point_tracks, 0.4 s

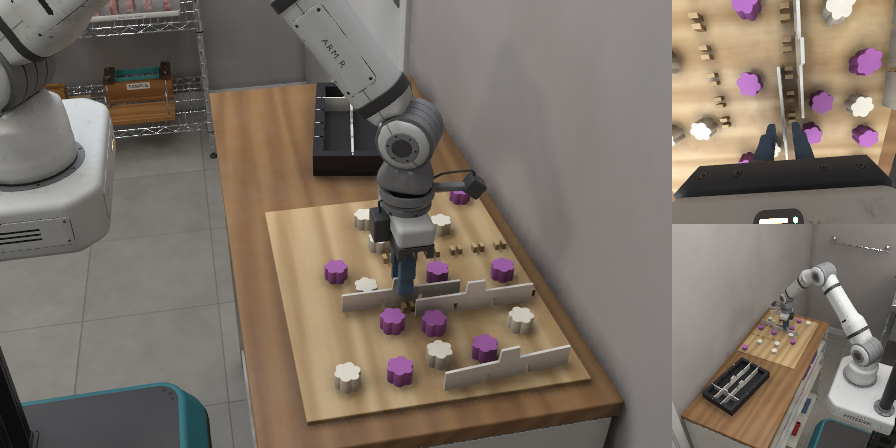R 91 74 1056, 1 82 58, 19 56 -80, 22. Base. Camera 723, -1 -82 -57
0: (405.2, 204.4, 0.987)
1: (397.4, 268.0, 1.073)
2: (405.4, 287.2, 1.039)
base: (0.000, 0.000, 0.000)

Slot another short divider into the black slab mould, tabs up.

0: (405.1, 209.8, 0.992)
1: (397.6, 272.7, 1.078)
2: (405.5, 292.0, 1.044)
